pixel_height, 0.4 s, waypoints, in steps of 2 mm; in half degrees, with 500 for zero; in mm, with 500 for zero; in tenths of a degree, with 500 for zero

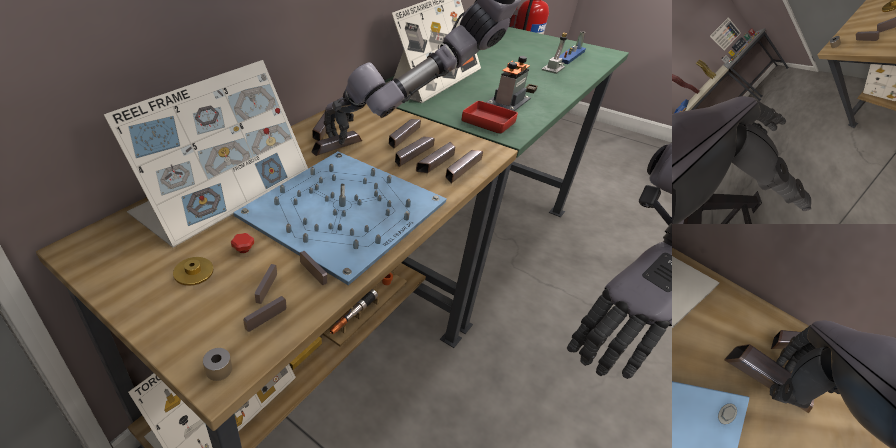R 8 664 1248, 0 100 0, -55 0 83, 27, tips 15 26 125, 22 69 126, 5 69 126, -11 40 66, -27 37 59. L 369 511 422, 0 100 0, 85 0 52, 96, tips 15 12 123, 26 -105 124, 5 -106 125, -16 -106 122, -40 -102 103. Base. Camera 1546, 0 62 79, 100 -1 0

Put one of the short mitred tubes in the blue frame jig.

R336136441500500500481t504537484i498479493m500480492r500500495l500500497 L609331517 B500500500
